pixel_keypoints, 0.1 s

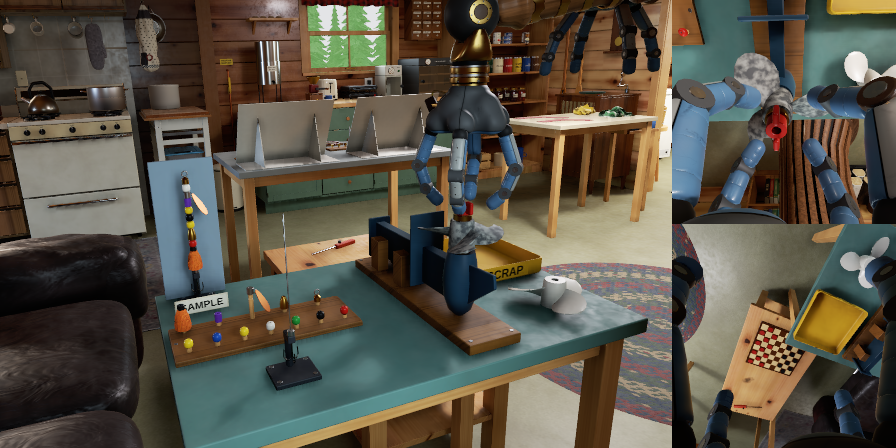R 535 -322 1066, 3 96 28, -100 4 0, 195, tips 0 -110 179, 109 0 179, 0 109 179, -109 0 179. L 213 -45 871, 3 96 29, 40 -28 87, 71, tips 0 45 179, 45 0 178, 0 -45 178, -44 0 179. Camera 439, -3 -96 -29

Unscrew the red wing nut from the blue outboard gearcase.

R767168500813260500708266500 L630348503633448505621468500t500502500i503500500m500498500r497500500
